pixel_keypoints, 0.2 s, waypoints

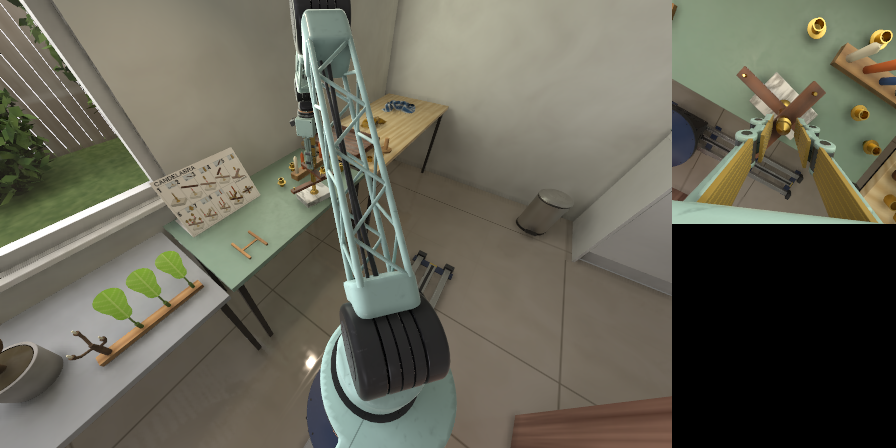R -127 -323 1173, 0 69 72, 23 -70 67, 38. Base. Camera 1602, 0 -69 -73

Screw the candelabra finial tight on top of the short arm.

R473374499475411499475402500
